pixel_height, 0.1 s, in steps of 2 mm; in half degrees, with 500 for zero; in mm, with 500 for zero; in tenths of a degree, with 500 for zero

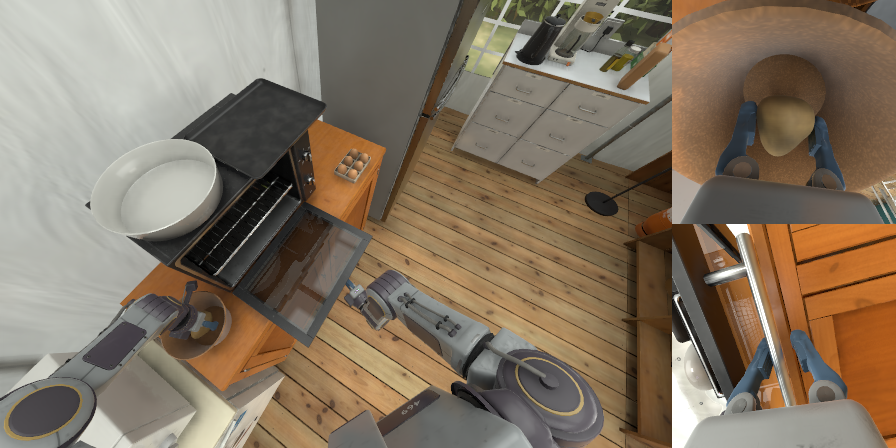R 23 801 196, -63 8 77, 8 100 -4, 16. L -395 721 38, -2 100 -6, 98 0 -19, 56. Base. Camera 1767, 0 89 45, 100 0 0

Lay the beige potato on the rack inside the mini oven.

R342275481499501499498 L189321552499500500484 B500500500
